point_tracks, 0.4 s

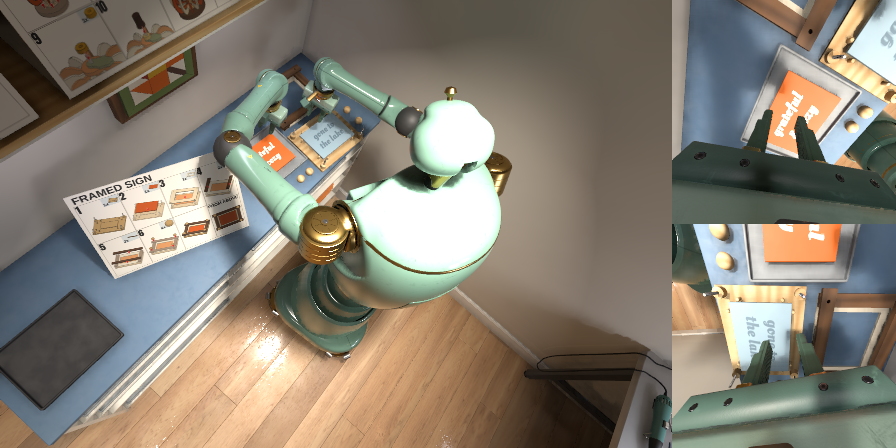R -73 -381 1336, -25 35 90, -85 -53 -2, 35. L -235 -327 1284, -25 35 90, 85 52 3, 32. Base. Camera 1986, 24 -35 -90
0: (321.4, 91.4, 1.227)
1: (320.7, 118.4, 1.336)
2: (307.4, 110.0, 1.335)
10: (268.3, 103.5, 1.175)
11: (271.8, 130.1, 1.285)
12: (258.5, 121.9, 1.283)
base: (0.000, 0.000, 0.000)

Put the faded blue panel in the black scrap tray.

0: (342.4, 89.0, 1.282)
1: (337.6, 114.3, 1.389)
2: (329.9, 108.3, 1.390)
10: (295.1, 111.4, 1.207)
11: (294.0, 135.6, 1.316)
12: (286.3, 129.5, 1.317)
